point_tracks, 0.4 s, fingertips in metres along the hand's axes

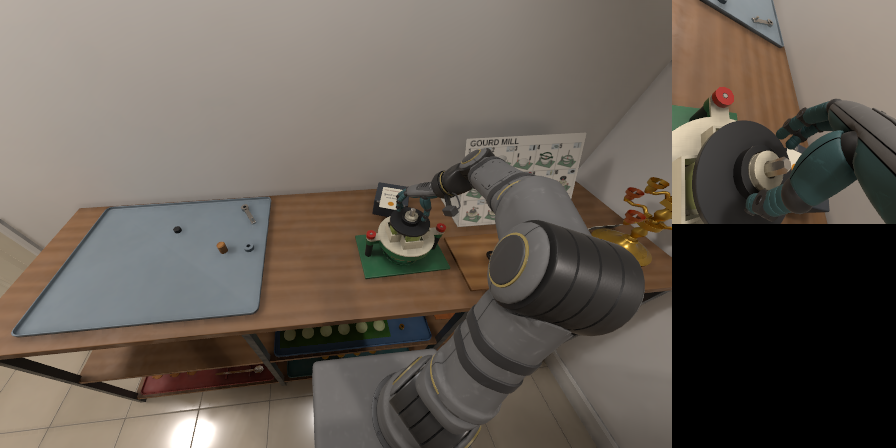R 208 -32 675, 5 63 77, -78 -46 43, 58, tips 12 4 105, 20 74 106, 5 74 106. Base. Head -6 47. Camera 662, 0 -68 -73
0: (420.3, 177.4, 0.583)
1: (424.1, 217.8, 0.659)
2: (398.3, 205.2, 0.692)
3 thumb: (0.012, 0.004, 0.105)
4 index: (0.020, 0.074, 0.106)
5 middle: (0.005, 0.074, 0.106)
base: (0.000, 0.000, 0.000)
head: (-0.101, 0.820)

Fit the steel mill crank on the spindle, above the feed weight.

0: (410.6, 151.9, 0.584)
1: (411.3, 196.3, 0.657)
2: (393.3, 184.7, 0.691)
3 thumb: (0.012, 0.012, 0.105)
4 index: (0.020, 0.067, 0.106)
5 middle: (0.005, 0.067, 0.106)
head: (-0.103, 0.820)
